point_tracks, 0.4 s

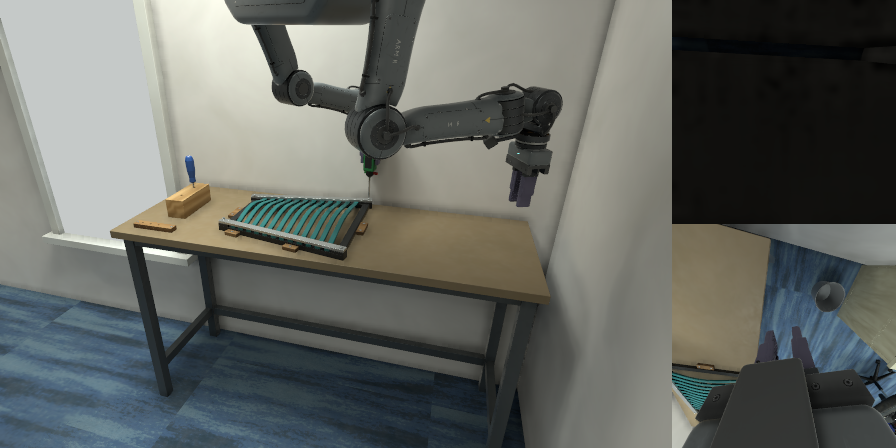R 419 -58 963, 0 90 43, 12 42 -90, 23. L 128 -238 1563, 2 87 50, 92 18 -36, 46. Base. Camera 641, 0 -91 -42
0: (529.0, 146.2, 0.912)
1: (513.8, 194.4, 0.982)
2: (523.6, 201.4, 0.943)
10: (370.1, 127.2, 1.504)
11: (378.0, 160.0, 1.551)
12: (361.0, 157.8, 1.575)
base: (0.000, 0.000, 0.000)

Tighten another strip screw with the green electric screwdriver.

0: (529.0, 146.2, 0.912)
1: (513.8, 194.3, 0.983)
2: (523.6, 201.4, 0.944)
10: (370.1, 128.0, 1.505)
11: (376.7, 160.6, 1.554)
12: (362.3, 158.7, 1.575)
